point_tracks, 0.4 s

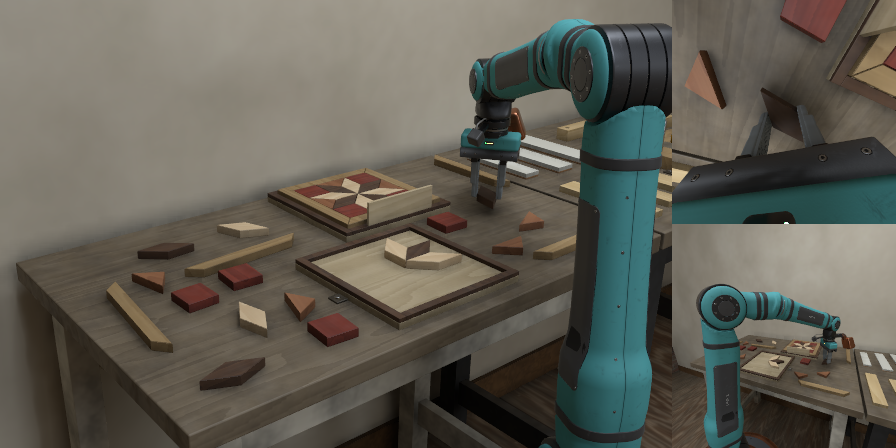R 302 -65 1669, 0 93 38, -95 -11 28, 37. Base. Camera 615, 0 -92 -38
0: (490.3, 132.2, 1.623)
1: (500.4, 191.8, 1.661)
2: (471.7, 188.8, 1.676)
base: (0.000, 0.000, 0.000)

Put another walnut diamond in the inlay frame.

0: (480.1, 130.8, 1.533)
1: (488.3, 192.4, 1.577)
2: (463.0, 191.8, 1.580)
